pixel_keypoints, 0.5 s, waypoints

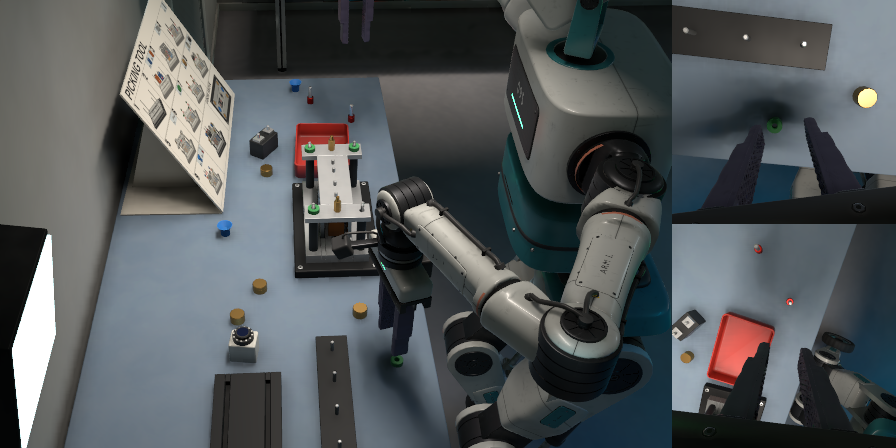R 38 -375 1587, -1 76 65, 98 -12 16, 32. L 87 168 1224, -2 75 66, -31 -63 71, 44. Base. Camera 981, 2 -76 -65

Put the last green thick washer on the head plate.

R520137500504219500529216500 L565595501552655500567701500 B500500500
